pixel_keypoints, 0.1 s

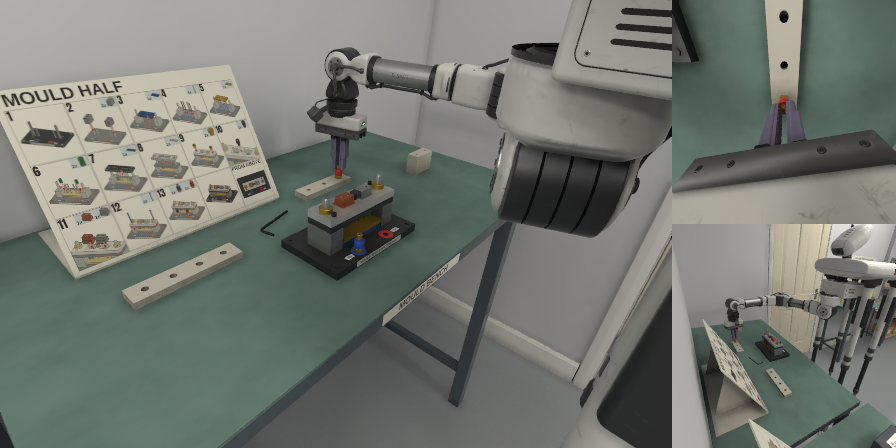R 8 -146 972, -4 86 50, -87 -28 42, 8. Base. Camera 418, 4 -86 -51

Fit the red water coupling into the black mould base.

R506318485507396487499393484 B500500500
